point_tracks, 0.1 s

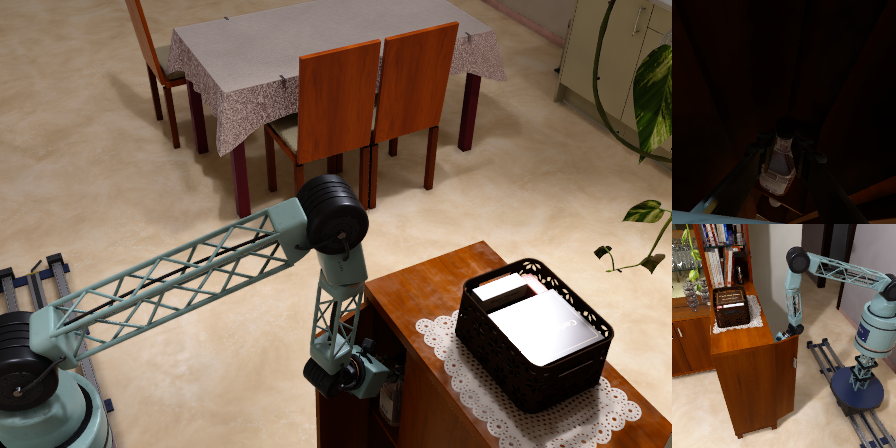R 170 391 1944, 57 12 82, 70 45 -55, 29. Camera 2344, 0 -77 -63
0: (374.7, 368.8, 1.846)
1: (391.0, 361.8, 1.957)
2: (404.4, 372.0, 1.930)

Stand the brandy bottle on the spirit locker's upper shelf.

0: (378.6, 366.7, 1.857)
1: (398.8, 362.5, 1.960)
2: (404.3, 366.7, 1.949)
